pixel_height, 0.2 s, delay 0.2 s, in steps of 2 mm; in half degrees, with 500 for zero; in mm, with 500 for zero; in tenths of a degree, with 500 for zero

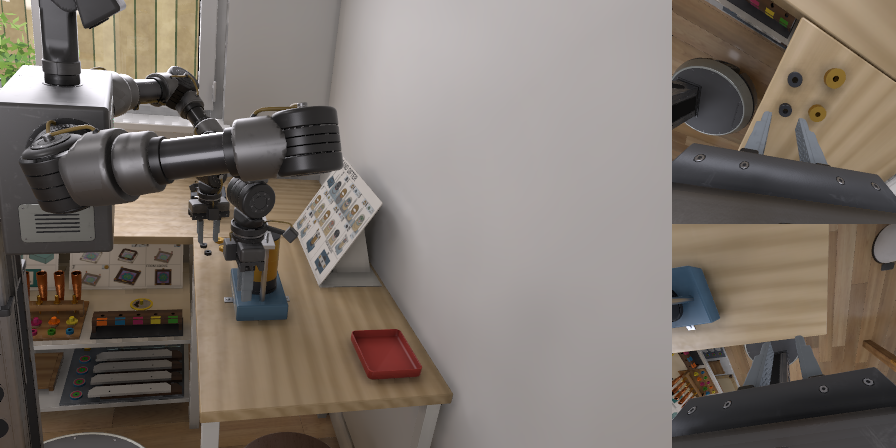R -115 595 1000, 0 100 0, 33 0 -94, 32. L -294 741 1525, 0 100 0, 87 0 49, 35. Base. Camera 1556, 5 39 92, 99 -13 0

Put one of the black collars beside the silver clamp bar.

R243289481500500500500 L207248389500499500500 B500500500
